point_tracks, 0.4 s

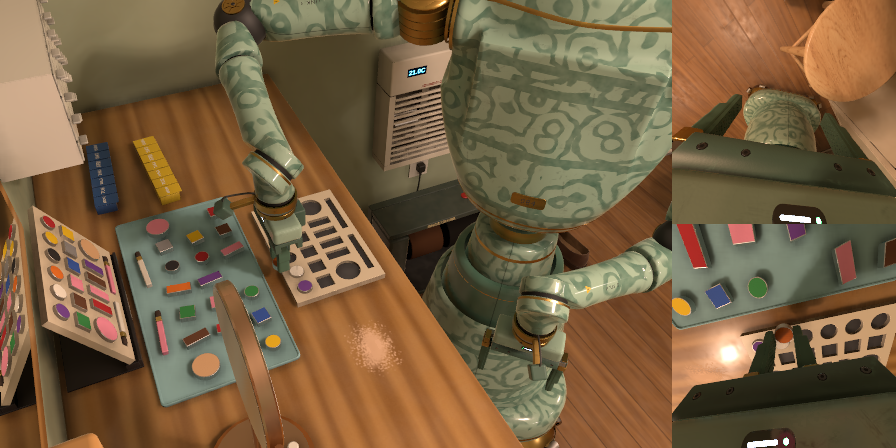R -98 60 1079, -2 71 70, -41 -64 65, 25. L 324 267 1109, -1 71 70, -93 -26 25, 110. Base. Camera 1651, 1 -71 -70
0: (275.2, 207.1, 0.995)
1: (283.3, 266.1, 1.064)
2: (274.4, 248.6, 1.093)
10: (530.1, 331.8, 1.025)
11: (479.0, 359.7, 1.126)
12: (551.7, 382.8, 1.093)
base: (0.000, 0.000, 0.000)

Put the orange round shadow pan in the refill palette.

0: (284.5, 197.9, 1.029)
1: (291.9, 255.0, 1.100)
2: (283.4, 239.1, 1.128)
10: (530.1, 331.9, 1.025)
11: (479.0, 359.8, 1.126)
12: (551.7, 382.8, 1.093)
base: (0.000, 0.000, 0.001)
